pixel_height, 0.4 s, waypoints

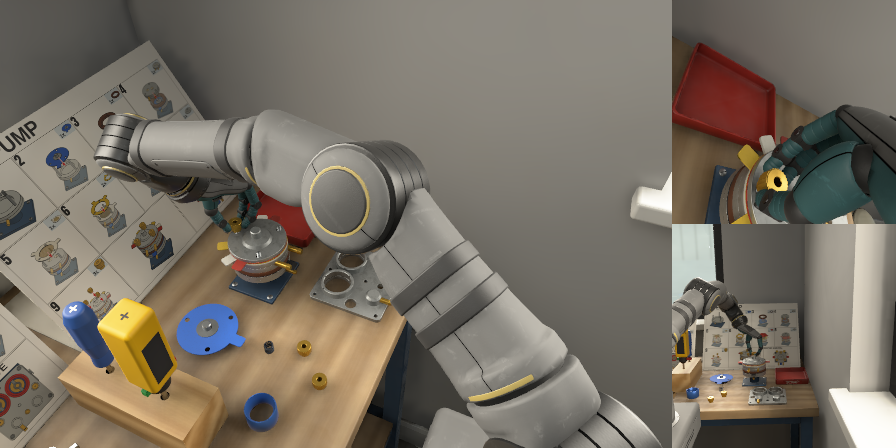R -168 531 562, 0 100 -1, 82 0 58, 11, tips 13 27 104, 20 51 106, 5 51 105. Base. Camera 638, -2 69 72, 100 3 0

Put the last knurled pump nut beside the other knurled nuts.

R234221108500445501489t502514495i499491497m500494498 B500500500
